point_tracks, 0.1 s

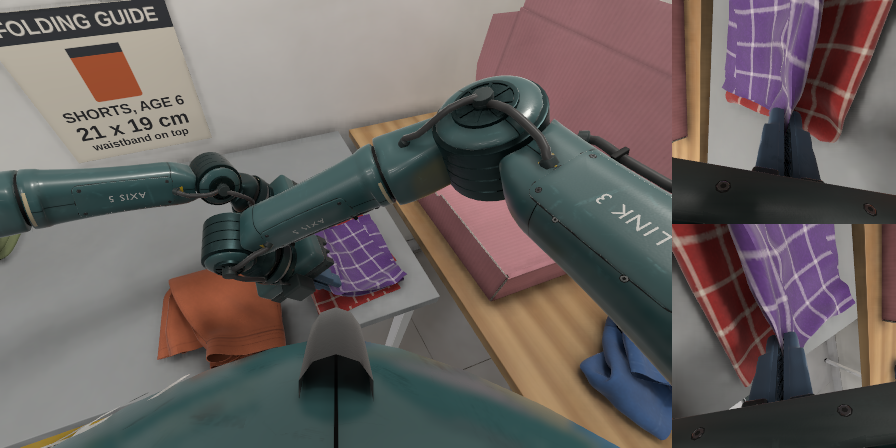R -8 98 543, 58 35 73, 75 -58 -31, 3. L -54 8 618, 58 35 74, -75 59 30, 3. Base. Head 0 50. Camera 1313, 0 -64 -76
0: (280.0, 262.3, 0.455)
1: (325.3, 284.8, 0.546)
2: (335.4, 277.7, 0.539)
10: (259.9, 202.0, 0.529)
11: (302.5, 230.6, 0.621)
12: (311.2, 223.5, 0.614)
base: (0.000, 0.000, 0.000)
head: (0.000, 0.871)

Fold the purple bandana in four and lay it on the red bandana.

0: (276.2, 267.5, 0.462)
1: (321.8, 288.5, 0.553)
2: (331.8, 281.3, 0.546)
10: (256.7, 207.8, 0.537)
11: (299.6, 235.1, 0.628)
12: (308.2, 228.0, 0.621)
